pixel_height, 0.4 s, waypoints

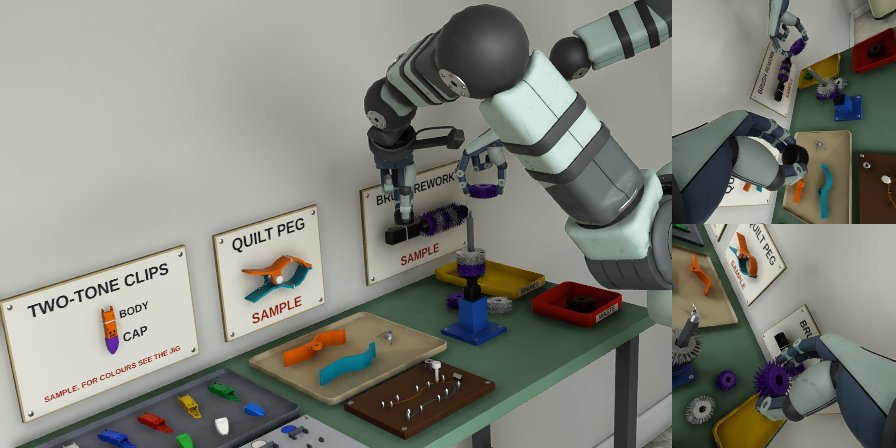R 228 411 1498, 0 100 0, -89 0 45, 44, tips 12 10 104, 20 66 105, 5 67 105, -8 35 50. L 73 367 1240, 0 100 0, -3 0 -100, 22, tips 14 -22 104, 20 -56 106, 5 -57 105, -8 -36 47. Base. Camera 641, -2 29 96, 100 8 0

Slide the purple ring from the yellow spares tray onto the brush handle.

R471185258500502500485t500506500i500498500m500497500r500500500 L403210275500500500485t500490498i499505499m500505499r500500500
